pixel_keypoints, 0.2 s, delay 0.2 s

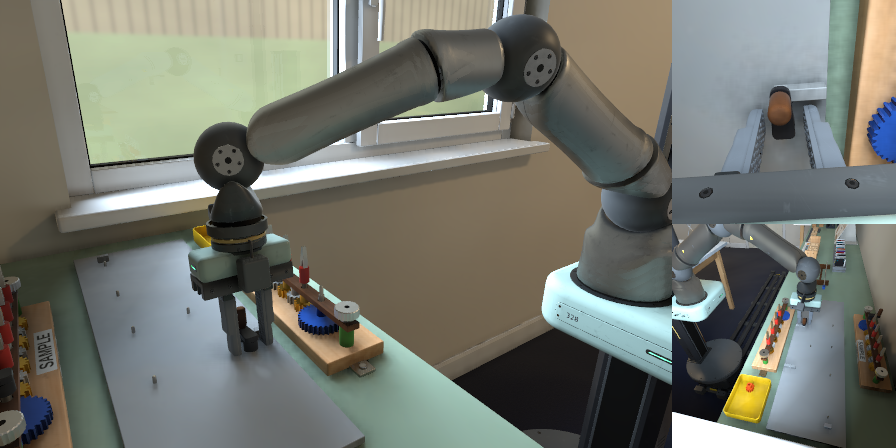R -106 141 568, 6 97 24, 83 -18 52, 31. Camera 1143, 0 -94 -33

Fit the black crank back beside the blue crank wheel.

R404530499407672514422665485
